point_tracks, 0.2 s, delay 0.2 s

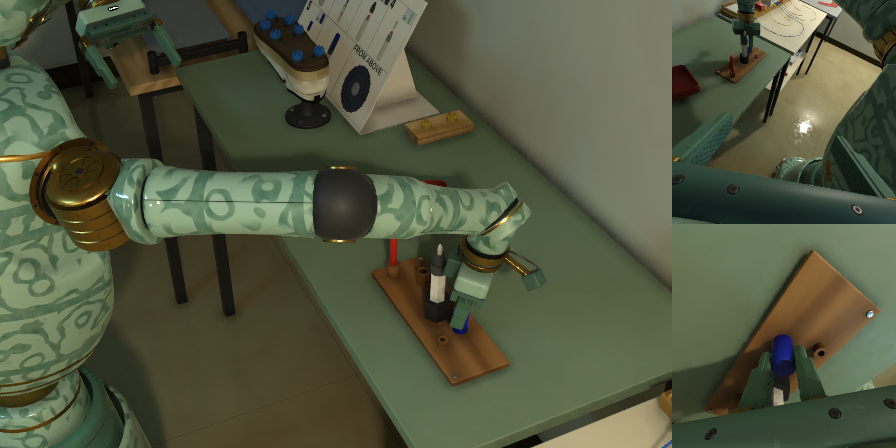R 193 140 1411, -16 74 66, -32 59 -74, 23. L -312 -251 1474, 54 82 -18, -75 38 -54, 110. Camera 1027, -3 -79 -62
0: (479.8, 257.7, 1.333)
1: (462.5, 303.7, 1.427)
2: (456.5, 322.3, 1.395)
10: (105.5, 10.2, 1.496)
11: (106.7, 79.8, 1.439)
12: (176.3, 56.6, 1.509)

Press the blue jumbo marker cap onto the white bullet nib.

0: (480.5, 235.4, 1.312)
1: (460.4, 289.3, 1.397)
2: (458.9, 298.4, 1.381)
10: (105.5, 10.3, 1.496)
11: (106.7, 79.8, 1.439)
12: (176.3, 56.6, 1.509)
